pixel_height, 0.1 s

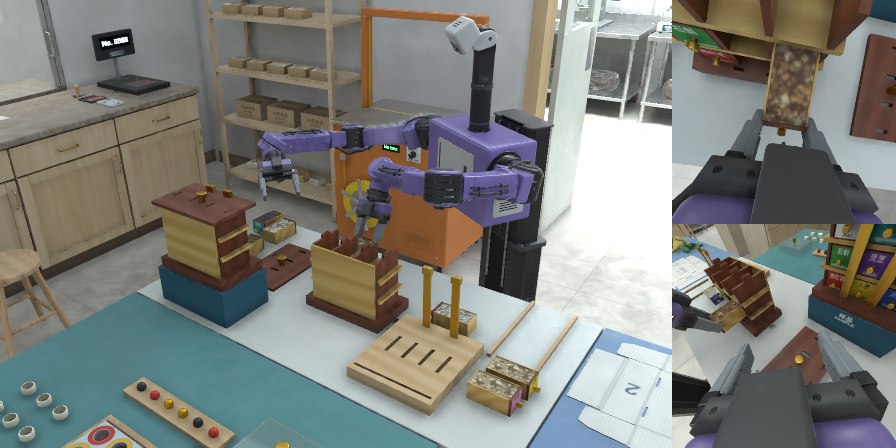R -195 779 1802, 19 49 -85, -98 0 -21, 94. L 65 883 1670, -26 90 -34, -79 1 61, 56. Base. Camera 1009, -1 44 90, 100 3 0

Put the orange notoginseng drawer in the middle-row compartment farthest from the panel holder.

R280193230500500500501 L362242127500500500490 B500500500
